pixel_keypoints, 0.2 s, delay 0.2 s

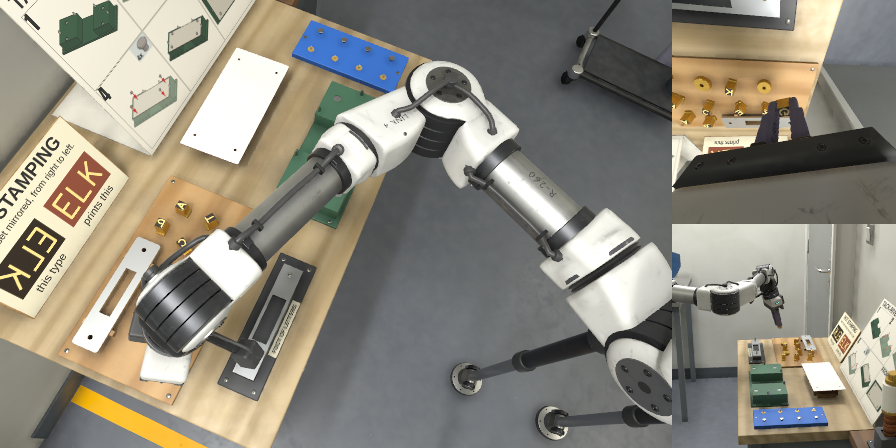R -216 154 648, -36 36 86, -9 91 -41, 15. Base. Camera 771, 10 -40 -91

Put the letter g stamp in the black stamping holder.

R416617544382630521388651540 B500500500
